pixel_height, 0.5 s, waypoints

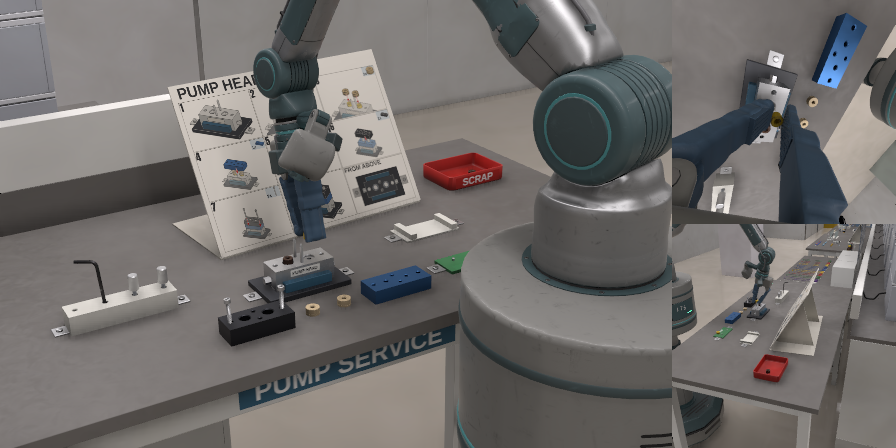R -54 588 1354, 13 96 -25, 46 -28 -84, 14. Base. Camera 675, -1 39 92, 100 3 0

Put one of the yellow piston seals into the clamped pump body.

R313243068500500500494 B500500500
